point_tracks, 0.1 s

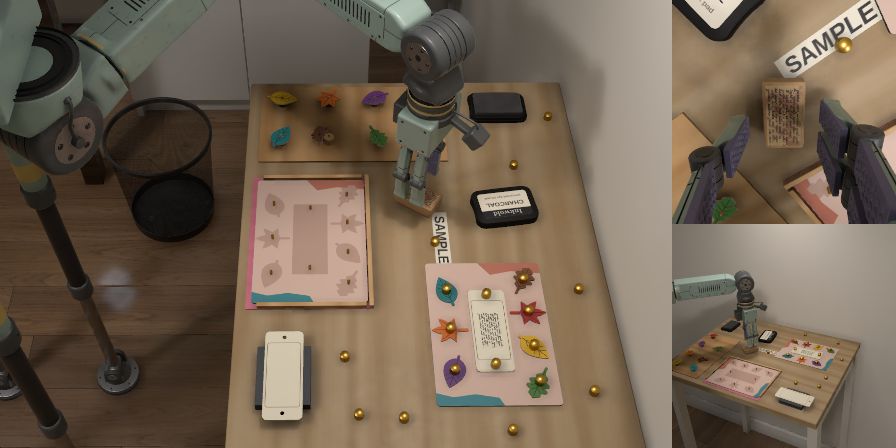R 123 -67 1269, -1 62 79, -56 65 -51, 52. Base. Camera 1016, 0 -61 -79
0: (427.8, 117.3, 1.175)
1: (433.1, 161.1, 1.288)
2: (407.5, 192.3, 1.251)
base: (0.000, 0.000, 0.000)

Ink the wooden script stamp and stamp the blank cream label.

0: (426.6, 126.7, 1.189)
1: (431.9, 169.2, 1.302)
2: (406.7, 200.4, 1.265)
